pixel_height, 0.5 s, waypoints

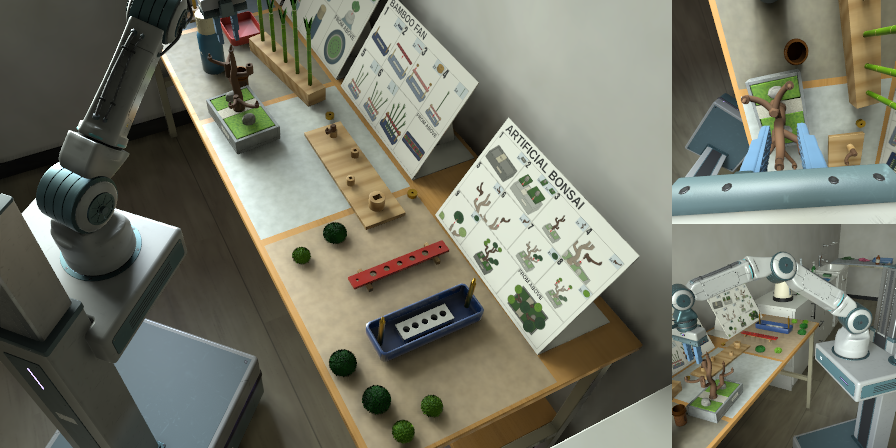R -269 972 1424, 5 100 -7, 92 -2 40, 29. Base. Camera 1214, 1 77 64, 100 -1 0

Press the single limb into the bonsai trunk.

R256040238540549504500 B500500500
